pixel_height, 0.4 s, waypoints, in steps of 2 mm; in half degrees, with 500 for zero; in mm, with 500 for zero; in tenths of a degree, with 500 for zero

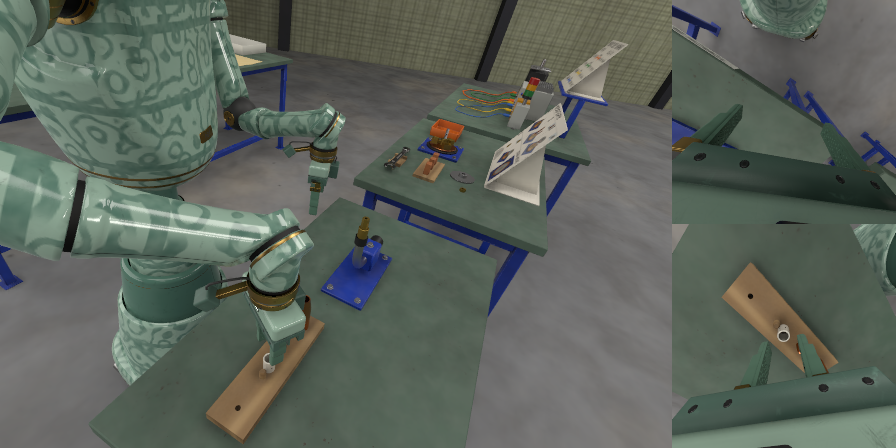R -37 474 316, -1 100 1, -55 -1 84, 38. L 17 481 780, 0 100 0, 11 0 99, 110. Base. Camera 1376, 8 58 81, 99 -14 0

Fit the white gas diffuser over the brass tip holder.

R268359429499499499500 L316197448 B500500500
